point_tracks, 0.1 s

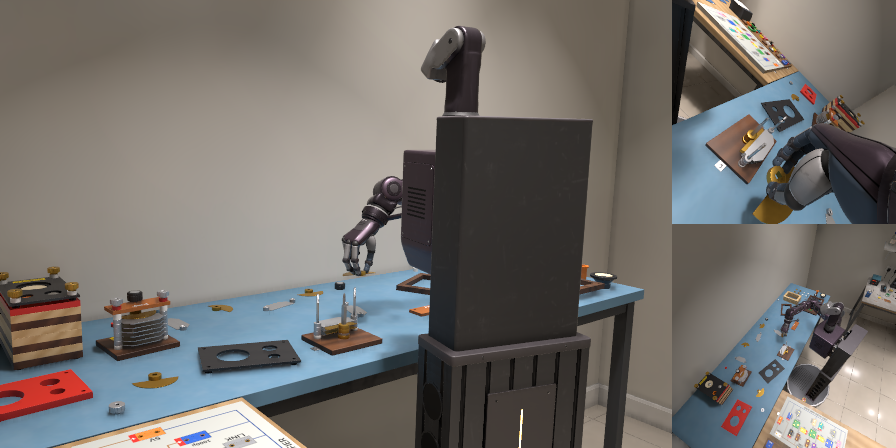R 57 105 1414, -1 99 15, -78 9 -62, 17, tips 13 22 104, 20 51 105, 5 53 105, -8 33 50, -17 31 47. Base. Camera 455, 1 -99 -15
0: (360.3, 217.1, 1.396)
1: (365.4, 267.4, 1.426)
2: (353.3, 269.5, 1.403)
3: (0.013, 0.022, 0.104)
4: (0.020, 0.051, 0.105)
5: (0.005, 0.053, 0.105)
6: (-0.008, 0.033, 0.050)
7: (-0.017, 0.031, 0.047)
base: (0.000, 0.000, 0.000)

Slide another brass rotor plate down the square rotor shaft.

0: (350.2, 217.9, 1.340)
1: (352.2, 270.6, 1.366)
2: (345.6, 272.1, 1.350)
3: (0.014, 0.032, 0.102)
4: (0.019, 0.047, 0.104)
5: (0.005, 0.048, 0.103)
6: (-0.008, 0.034, 0.050)
7: (-0.017, 0.032, 0.047)
